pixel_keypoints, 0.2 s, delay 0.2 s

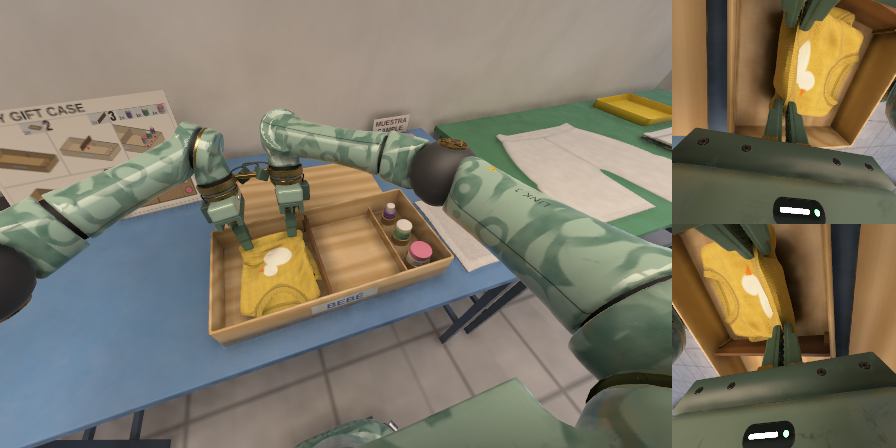R -103 15 549, -1 86 50, -30 -48 82, 3. L -195 41 522, 19 81 55, 30 49 -82, 7. Base. Head -18 48. Camera 494, 0 -67 -74

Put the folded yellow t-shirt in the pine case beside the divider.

R452434502458510508456504498 L389454500413532497413520507 B500500500
